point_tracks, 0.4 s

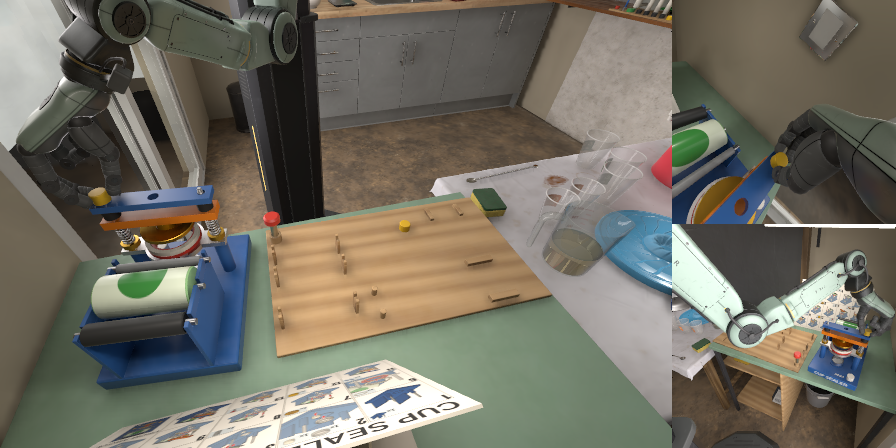R -376 -52 491, 2 72 69, -90 31 -30, 17, tips 18 37 148, 31 75 149, 8 71 149, -13 52 68. Camera 1328, -1 -72 -69
0: (45.6, 116.6, 0.408)
1: (108.9, 186.6, 0.497)
2: (82.5, 193.1, 0.486)
3: (0.018, 0.037, 0.148)
4: (0.031, 0.075, 0.149)
5: (0.008, 0.071, 0.149)
6: (-0.013, 0.052, 0.068)

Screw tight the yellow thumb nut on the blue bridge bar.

0: (43.5, 116.7, 0.405)
1: (99.9, 191.1, 0.486)
2: (87.5, 189.5, 0.490)
3: (0.022, 0.049, 0.145)
4: (0.029, 0.071, 0.148)
5: (0.008, 0.067, 0.147)
6: (-0.013, 0.051, 0.068)
